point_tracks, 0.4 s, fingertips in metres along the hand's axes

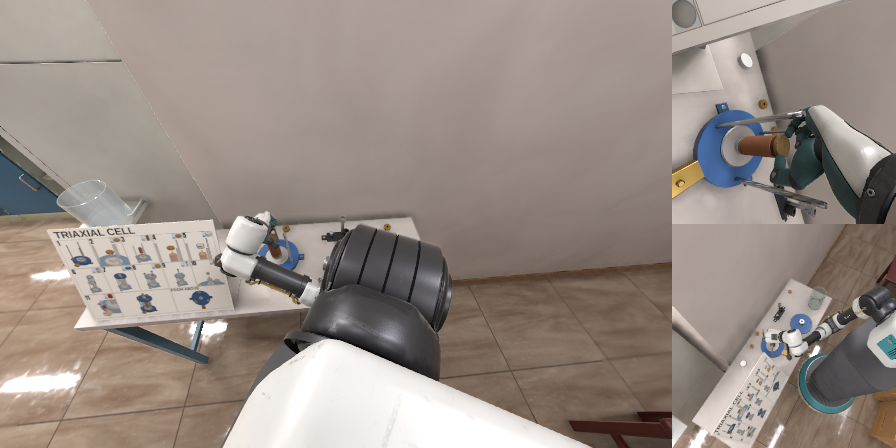R -206 46 730, 34 40 85, -58 -63 53, 19, tips 17 23 107, 18 69 108, 6 45 64, -10 43 57, -22 42 52. Base. Head -69 50. Camera 714, 1 -64 -77
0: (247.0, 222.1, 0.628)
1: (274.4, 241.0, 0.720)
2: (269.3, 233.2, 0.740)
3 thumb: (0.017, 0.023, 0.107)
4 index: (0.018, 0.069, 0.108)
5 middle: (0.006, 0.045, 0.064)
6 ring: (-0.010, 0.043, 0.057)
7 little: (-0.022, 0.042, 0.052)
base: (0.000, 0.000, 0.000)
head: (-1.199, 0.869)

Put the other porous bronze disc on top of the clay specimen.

0: (247.8, 223.7, 0.634)
1: (273.8, 240.7, 0.730)
2: (270.7, 235.9, 0.742)
3 thumb: (0.017, 0.027, 0.105)
4 index: (0.018, 0.063, 0.106)
5 middle: (0.006, 0.044, 0.063)
head: (-1.197, 0.868)
